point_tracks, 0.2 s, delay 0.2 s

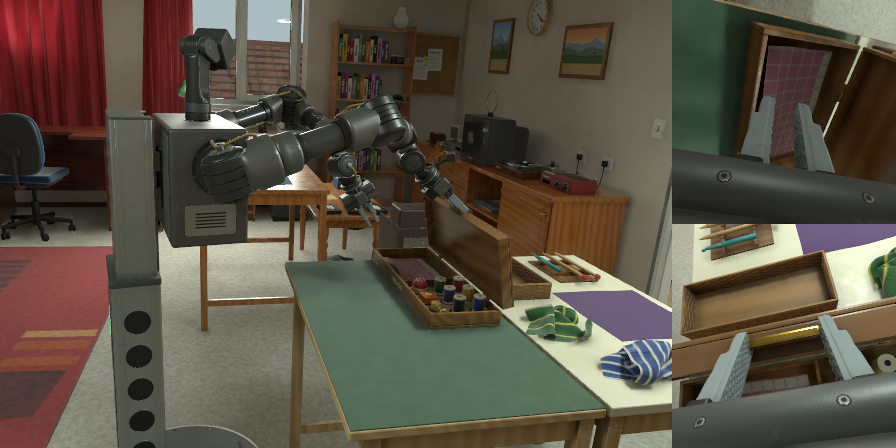R 355 -52 1679, 71 62 34, 21 27 -94, 60. L 116 -11 1865, 47 81 34, 86 -51 4, 18. Base. Camera 642, 5 -96 -27
0: (430.4, 178.4, 1.638)
1: (451.7, 201.8, 1.716)
2: (463.0, 208.5, 1.641)
10: (354.0, 188.5, 1.824)
11: (376.0, 216.5, 1.865)
12: (366.0, 222.5, 1.864)
base: (0.000, 0.000, 0.000)

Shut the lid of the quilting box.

0: (413.1, 184.0, 1.632)
1: (436.9, 206.2, 1.707)
2: (446.7, 212.6, 1.638)
10: (353.9, 188.5, 1.824)
11: (376.0, 216.5, 1.866)
12: (365.9, 222.6, 1.864)
